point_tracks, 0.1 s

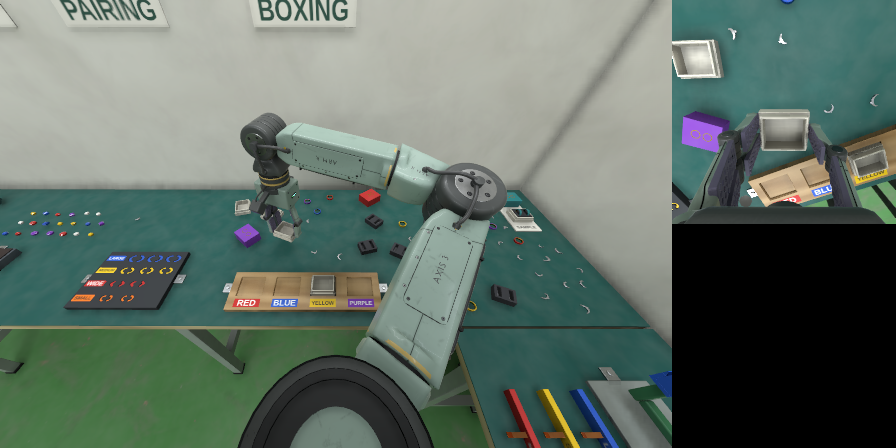R -133 9 597, 0 71 71, 91 29 -29, 57. Base. Head 0 45. Camera 506, 0 -71 -71
0: (277.0, 189.6, 0.512)
1: (273.3, 222.0, 0.608)
2: (297.7, 230.6, 0.586)
base: (0.000, 0.000, 0.000)
head: (-0.002, 0.785)

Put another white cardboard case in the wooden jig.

0: (274.2, 202.0, 0.467)
1: (269.7, 236.7, 0.559)
2: (297.9, 242.7, 0.545)
